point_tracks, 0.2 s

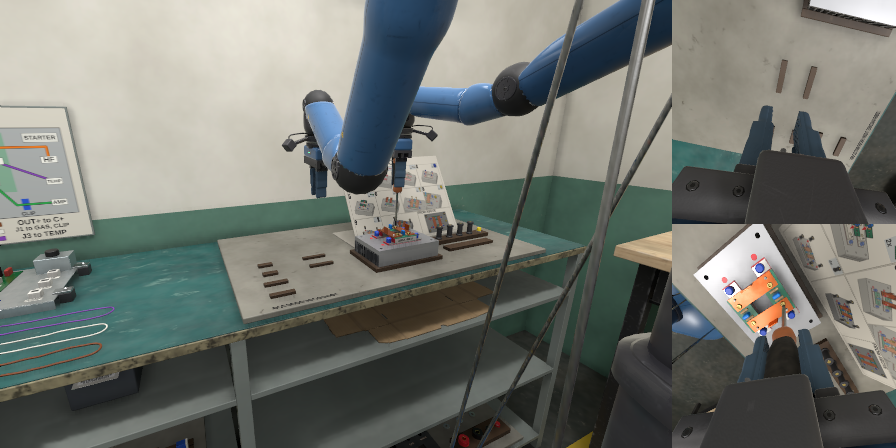R 181 -123 957, 0 96 29, -3 -29 96, 30. L -48 -89 905, -1 94 35, 43 32 -84, 24. Base. Camera 386, -1 -96 -28
0: (399.1, 138.5, 0.922)
1: (398.7, 182.4, 0.933)
2: (395.1, 179.6, 0.980)
10: (317.4, 146.4, 0.863)
11: (320.8, 192.6, 0.886)
12: (314.7, 188.8, 0.923)
base: (0.000, 0.000, 0.000)

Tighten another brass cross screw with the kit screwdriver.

0: (399.0, 138.7, 0.922)
1: (401.3, 182.2, 0.939)
2: (392.4, 180.3, 0.973)
10: (317.4, 146.3, 0.863)
11: (320.8, 192.6, 0.886)
12: (314.7, 188.8, 0.923)
